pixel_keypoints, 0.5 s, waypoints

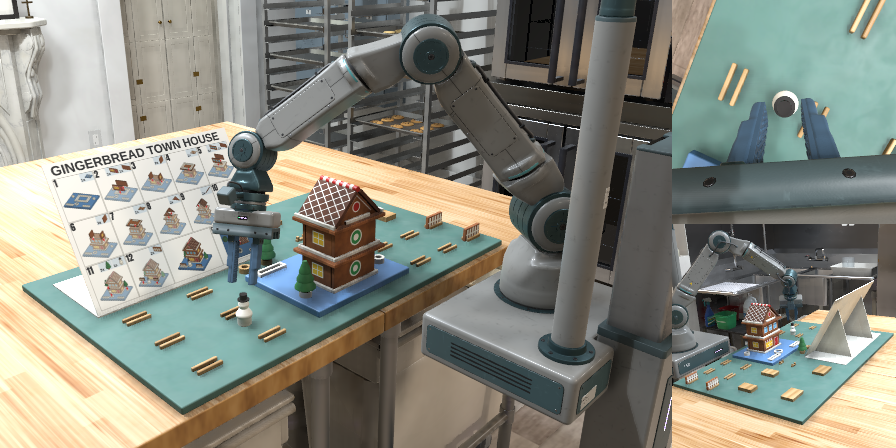R -167 95 1209, -9 100 4, -97 -9 23, 28. Base. Camera 1547, 0 -93 -37

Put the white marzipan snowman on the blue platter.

R413499509420599509395595509 B500500500
